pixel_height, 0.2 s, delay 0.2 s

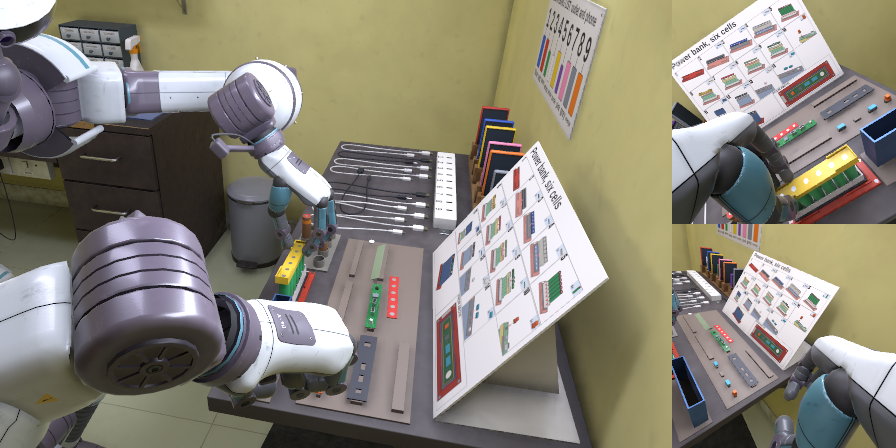R -33 409 369, -12 95 28, 93 1 36, 11, tips 24 36 133, 26 80 135, 9 54 92. L -45 483 768, -5 100 -2, -98 -5 19, 17, tips 21 -38 153, 30 -75 155, 6 -76 155. Base. Camera 578, 2 50 87, 100 -4 0

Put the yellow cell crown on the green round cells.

Rt500499500i500500500m500500500 L298243092501500501485t501490497i500507498m500504499 B500500500
